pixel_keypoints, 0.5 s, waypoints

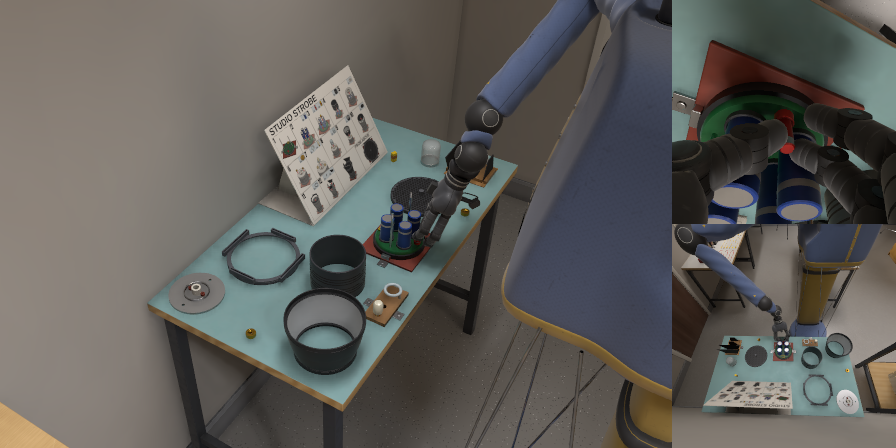R 228 20 1890, -36 69 64, -16 62 -76, 6, tips 0 -9 175, 15 24 177, -15 15 180. Base. Camera 2070, 0 -76 -65

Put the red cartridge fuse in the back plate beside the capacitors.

R606463500586502504585519497t500499501i500513501m500516500 B500500500
